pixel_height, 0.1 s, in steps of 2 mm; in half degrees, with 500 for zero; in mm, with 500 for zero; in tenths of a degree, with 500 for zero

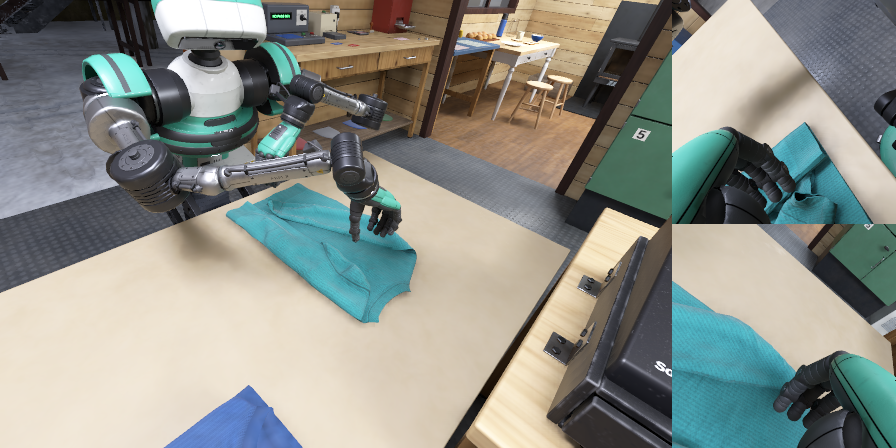R 101 432 550, -1 100 -3, 71 3 70, 37, tips 15 21 125, 21 73 125, 4 73 125, -13 73 122, -28 75 109. L -114 436 752, 7 100 6, 70 -10 71, 28, tips 15 -25 124, 21 -68 125, 4 -68 125, -12 -68 122, -28 -70 109. Base. Camera 1331, 6 61 79, 100 -9 0

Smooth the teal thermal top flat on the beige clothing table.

R364227453500500500501t500500500i500501500m500500500r500500500l500500500 L275172451499500501499t500500500i500501500m500500500r500500500l500500500 B500500500
